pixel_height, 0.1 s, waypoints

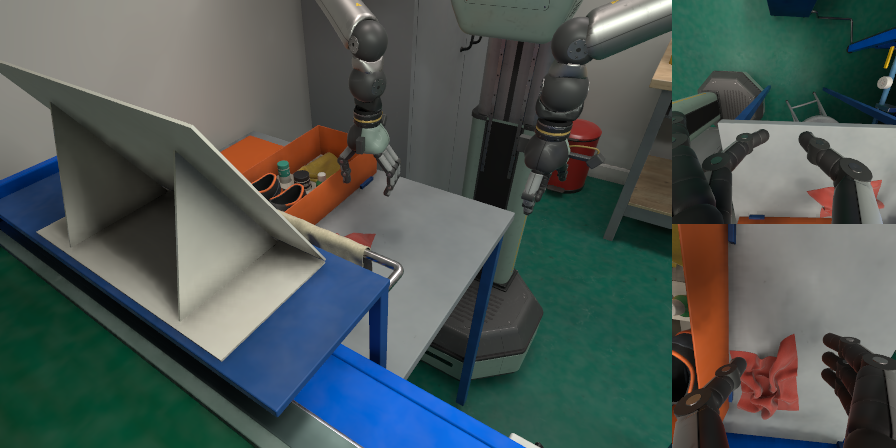R 46 567 892, 0 100 0, 93 0 -37, 87, tips 0 -53 145, 23 52 147, 0 52 147, -23 52 147. L 374 546 757, -1 100 0, -62 -1 -79, 33, tips 0 26 145, 23 -102 129, 0 -25 147, -23 -103 129. Base. Camera 711, -3 61 79, 100 5 0

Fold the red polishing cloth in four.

R368184138499499500523t500489500i500511500m500512500r500512500 L532199165501502500501t500500500i500501500m500500500r500500500 B500500500
